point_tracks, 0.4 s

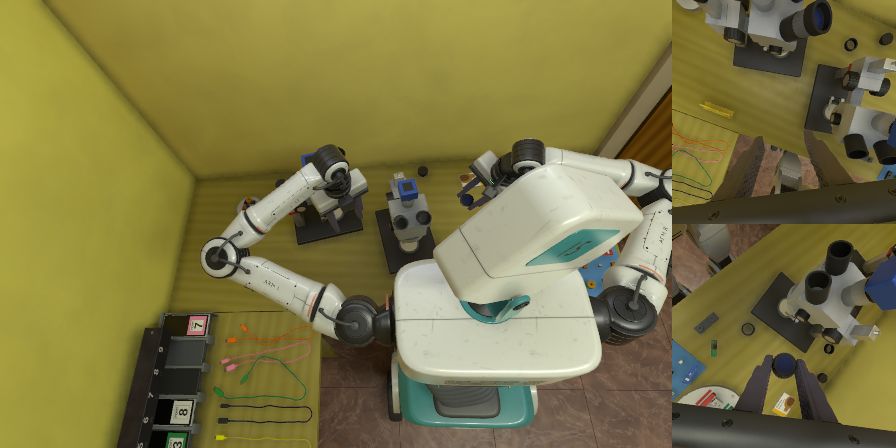R 361 -67 1073, -18 29 94, -61 -78 13, 34. L 30 -10 1036, 16 45 88, 87 -49 9, 60. Base. Camera 1240, -16 -45 -88
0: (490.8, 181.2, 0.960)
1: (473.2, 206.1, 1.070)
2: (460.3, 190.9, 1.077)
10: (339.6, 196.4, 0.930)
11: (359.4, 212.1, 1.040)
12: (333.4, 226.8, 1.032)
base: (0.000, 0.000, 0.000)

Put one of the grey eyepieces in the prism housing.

0: (467.6, 192.7, 0.886)
1: (448.8, 213.7, 0.997)
2: (441.8, 209.6, 0.998)
10: (339.6, 196.5, 0.930)
11: (359.4, 212.1, 1.039)
12: (333.4, 226.9, 1.032)
